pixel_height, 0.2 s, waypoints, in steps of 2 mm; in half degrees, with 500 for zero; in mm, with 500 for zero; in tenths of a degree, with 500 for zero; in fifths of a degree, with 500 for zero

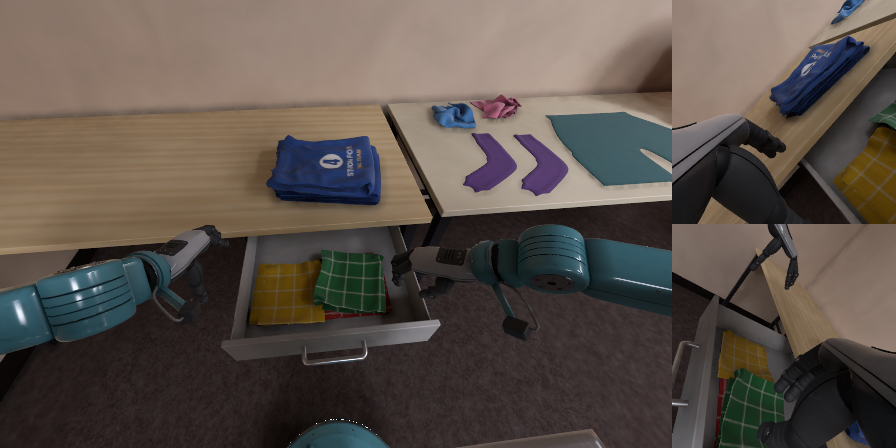R 146 447 234, -15 98 8, -86 -17 49, 36, tips 15 21 124, 21 72 125, 4 72 125. L -238 427 263, 1 98 21, -8 21 -98, 96, tips 15 12 123, 21 -101 126, 4 -106 126. Base. Head -6 49. Camera 1330, 0 75 66, 100 0 0

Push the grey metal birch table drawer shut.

R411285441500500500501t500500500i500500500m500500500 L212267451500500500500t500500500i500496498 B437500499
